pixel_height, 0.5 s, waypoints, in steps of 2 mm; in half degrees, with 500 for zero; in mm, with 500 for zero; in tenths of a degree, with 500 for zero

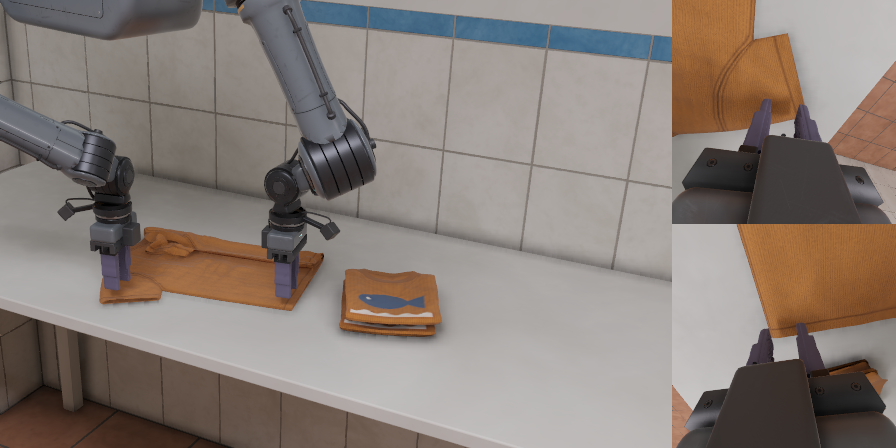R -65 712 1445, 0 100 0, 25 0 97, 32. L -386 712 1455, 0 100 1, -25 1 -97, 32. Base. Camera 1552, 1 37 93, 100 -4 0

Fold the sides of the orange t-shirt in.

R286295409500499500500 L115290408500499500500 B500500500
